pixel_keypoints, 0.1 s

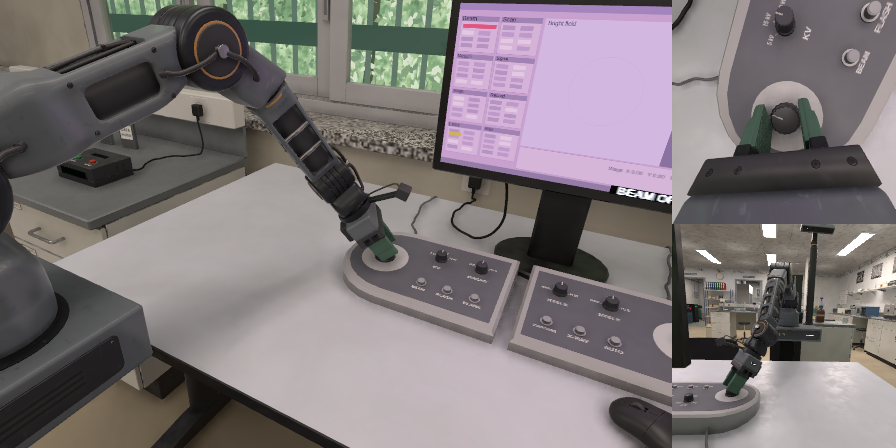R 101 44 901, 60 68 43, -1 54 -84, 35. Camera 505, 2 -89 -45

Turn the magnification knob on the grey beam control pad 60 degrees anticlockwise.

R515471502548523498551543506
